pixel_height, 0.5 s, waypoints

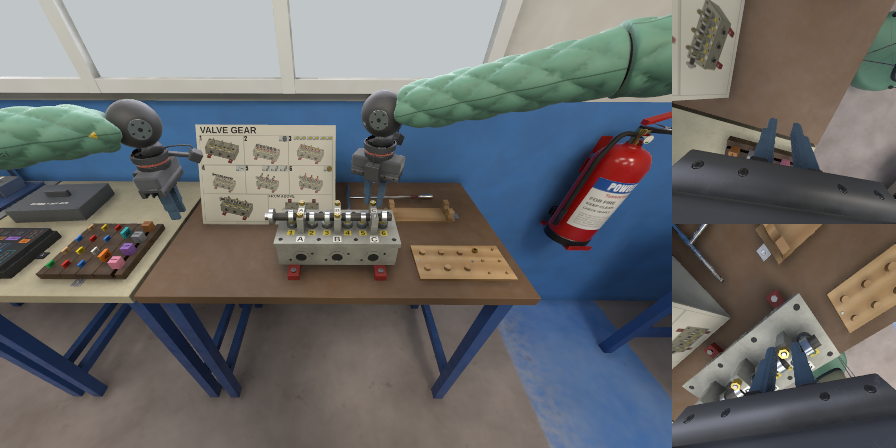R 95 370 543, 0 100 0, 91 0 -42, 21. L -386 380 510, 1 100 0, 9 0 -100, 21. Base. Head 0 39. Camera 532, 0 64 77, 100 0 0

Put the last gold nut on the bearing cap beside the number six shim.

R375194177501414500500 L176210152 B500500500
